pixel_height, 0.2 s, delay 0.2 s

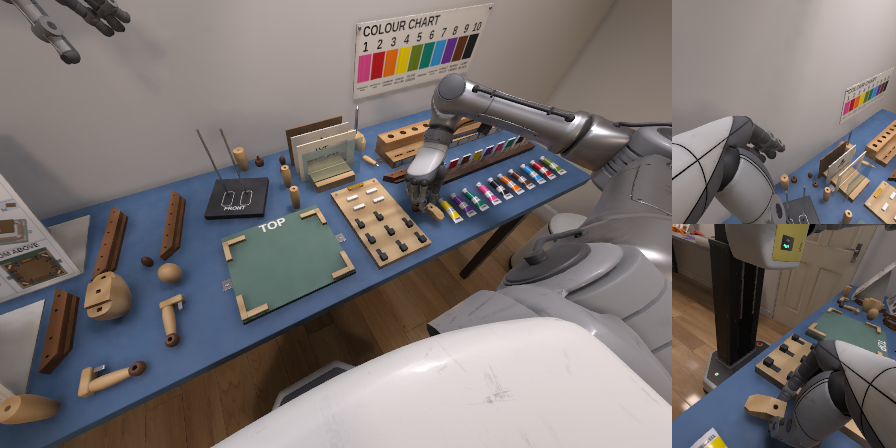R 233 464 418, 24 93 -27, -75 0 -66, 7, tips 16 34 134, 17 66 136, 7 48 74, -11 44 65. L -299 95 378, 50 86 6, 12 0 -99, 104, tips 9 10 133, 25 -112 135, 7 -113 135, -11 -113 131. Base. Head -27 52. Camera 505, 0 79 61, 100 0 0

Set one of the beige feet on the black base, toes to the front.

R405189088500510500493t500506498i500494498m500500496r500502497 L093028410 B500500500
